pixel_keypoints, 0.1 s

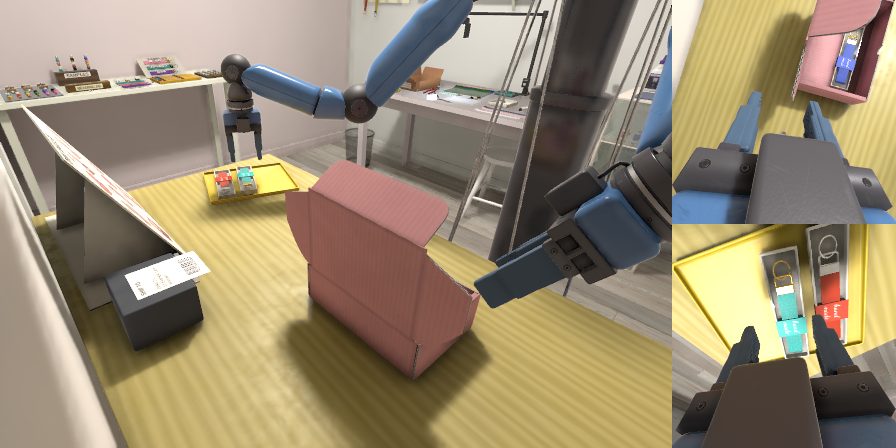R -252 -192 1053, -1 86 51, -96 14 -25, 62. L 163 52 363, -54 52 66, 64 -25 73, 50. Base. Camera 467, 2 -86 -51

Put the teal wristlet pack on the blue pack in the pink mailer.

R403339521421400520393403520 L799477499 B500500500
